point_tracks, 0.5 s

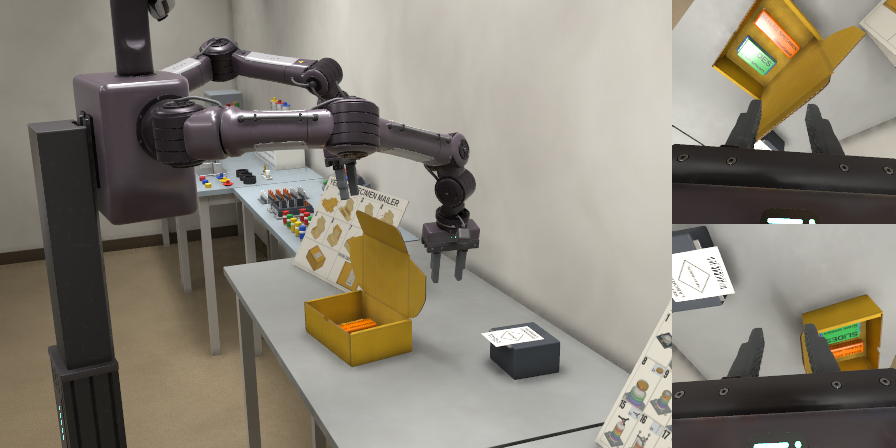R 236 109 1758, -2 88 48, -98 9 -20, 42. L 32 -75 1976, 17 97 16, 42 -22 88, 45. Base. Camera 813, -4 -96 -27
0: (450.6, 224.6, 1.700)
1: (459.5, 272.6, 1.764)
2: (432.0, 275.5, 1.752)
10: (340.0, 142.1, 1.957)
11: (353.9, 189.1, 2.005)
12: (342.8, 194.2, 1.948)
base: (0.000, 0.000, 0.000)

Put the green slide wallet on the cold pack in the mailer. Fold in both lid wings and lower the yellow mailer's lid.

0: (437.3, 214.2, 1.770)
1: (439.1, 260.5, 1.838)
2: (415.7, 264.0, 1.811)
10: (342.4, 138.5, 2.080)
11: (357.2, 184.1, 2.112)
12: (340.7, 187.2, 2.069)
